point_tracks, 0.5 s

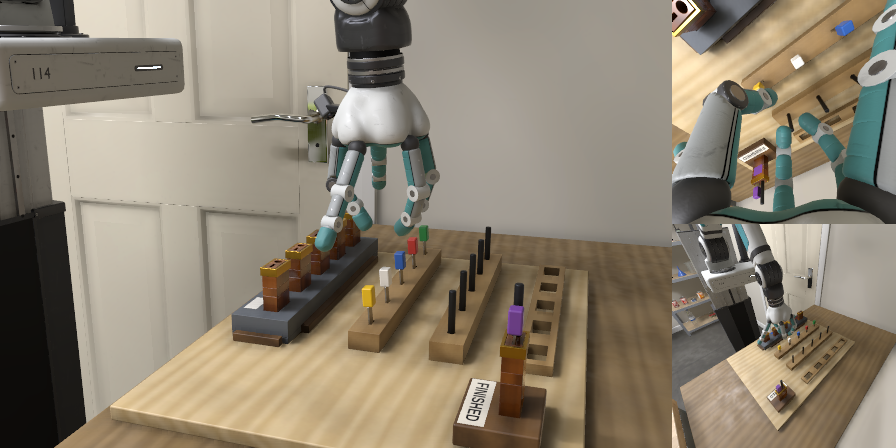R 57 -7 791, 9 95 31, 95 1 -31, 33, tips 0 -25 147, 110 -35 132, 15 20 147, -15 20 147, -111 -36 131. Base. Camera 343, -1 -97 -25
0: (378.0, 109.8, 0.753)
1: (362.7, 216.7, 0.799)
2: (409.2, 217.1, 0.782)
3: (0.000, -0.025, 0.147)
4: (0.110, -0.035, 0.132)
5: (0.015, 0.020, 0.147)
6: (-0.015, 0.020, 0.147)
7: (-0.111, -0.036, 0.131)
base: (0.000, 0.000, 0.000)

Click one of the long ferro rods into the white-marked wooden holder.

0: (454.6, 147.4, 0.719)
1: (426.6, 258.3, 0.757)
2: (476.9, 262.6, 0.740)
4: (0.114, -0.038, 0.127)
7: (-0.113, -0.037, 0.128)
